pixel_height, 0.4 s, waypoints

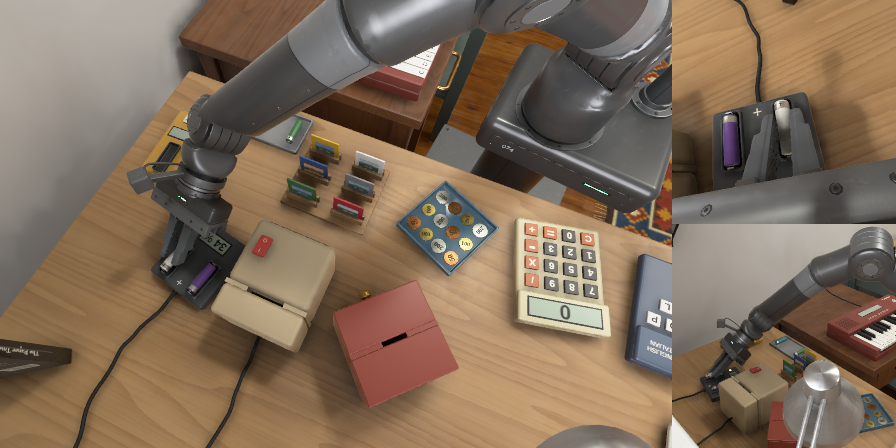R -255 588 196, -44 65 -63, -82 0 57, 14. Camera 633, 1 92 39, 100 -1 0

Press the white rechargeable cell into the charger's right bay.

R175253034500500500486
